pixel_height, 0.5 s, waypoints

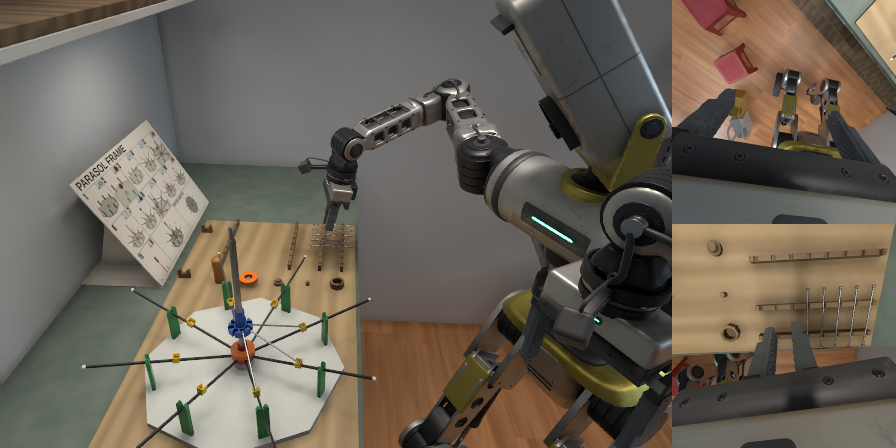R 1 576 961, -18 98 1, -15 -4 99, 19. L 258 379 315, 0 100 0, -43 0 90, 110. Base. Camera 701, 2 52 86, 100 -3 0

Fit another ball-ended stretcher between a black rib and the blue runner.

R332235058495520504500 L574388322 B500500500
